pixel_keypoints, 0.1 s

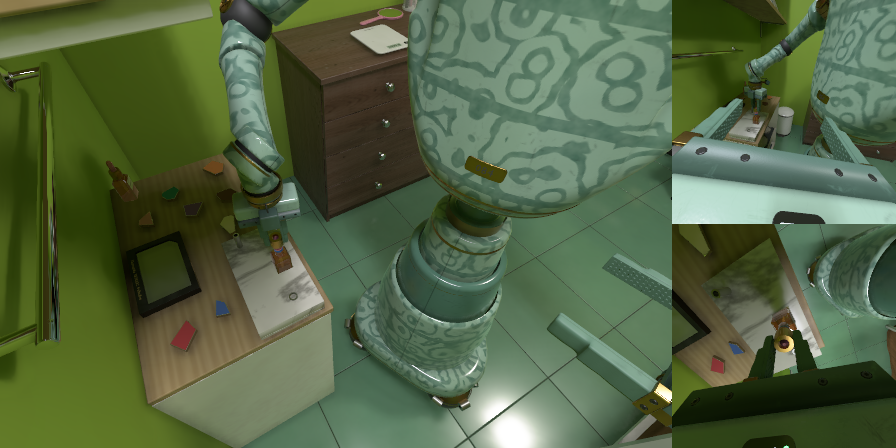R -122 27 681, 2 63 78, 97 -21 14, 25. L 248 69 323, -61 -56 56, 79 -40 47, 110. Base. Camera 676, -1 -63 -77

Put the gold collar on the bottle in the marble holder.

R430465519435526518445523513 L891766500
